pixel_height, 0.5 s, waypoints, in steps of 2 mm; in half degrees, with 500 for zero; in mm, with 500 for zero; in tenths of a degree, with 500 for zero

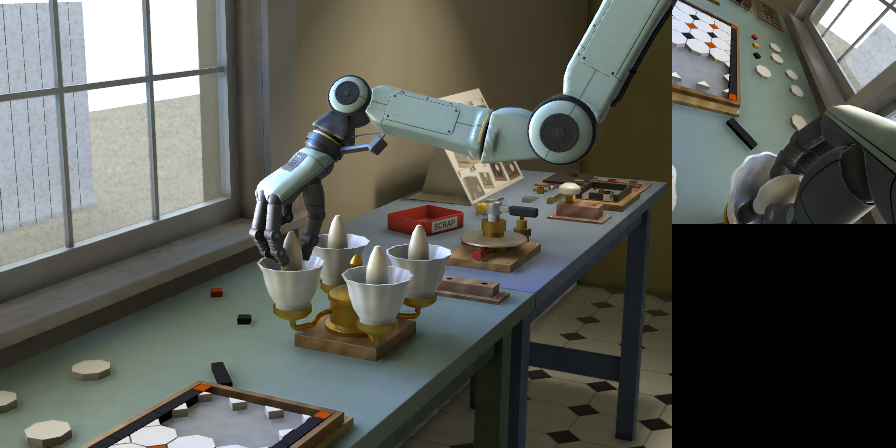R -71 418 1558, 0 100 0, -87 0 -49, 23, tips 19 35 148, 31 78 150, 7 78 149, -13 49 71. Base. Camera 1377, 0 23 97, 100 0 0

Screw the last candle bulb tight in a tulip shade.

R292252479500574500485t502516495i499492498m501492497r500503496 B500500500
